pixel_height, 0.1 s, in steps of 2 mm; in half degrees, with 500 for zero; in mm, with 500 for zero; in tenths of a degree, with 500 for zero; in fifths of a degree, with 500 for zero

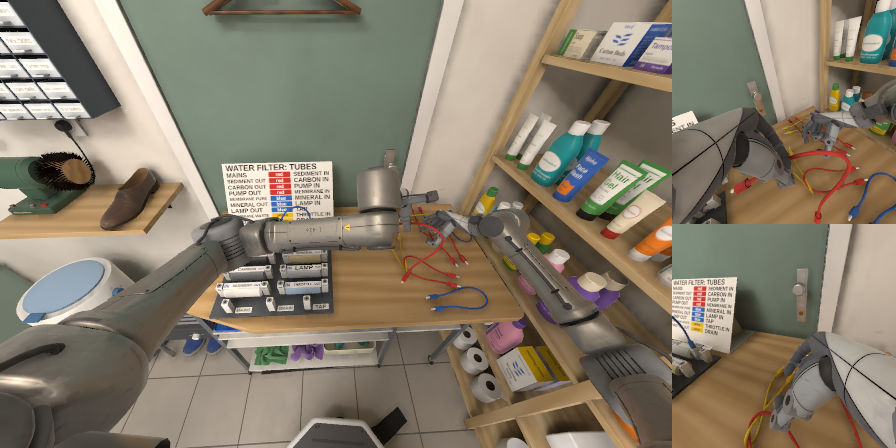R 294 547 517, -61 79 -6, -13 -3 99, 19, tips 16 26 122, 17 76 123, 6 47 80, -11 43 71. L 190 411 434, 40 91 -3, -16 4 -99, 0, tips 19 -45 123, 20 -59 124, 7 -48 68, -11 -47 60. Base. Head 3 43. Camera 1534, 0 69 73, 100 0 0

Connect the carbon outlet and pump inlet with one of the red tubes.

R423235493500500500501t500500500i500500500m500501499r500500499 L409203579496491489500t504471483i505527481m500500500r500500500 B500500500
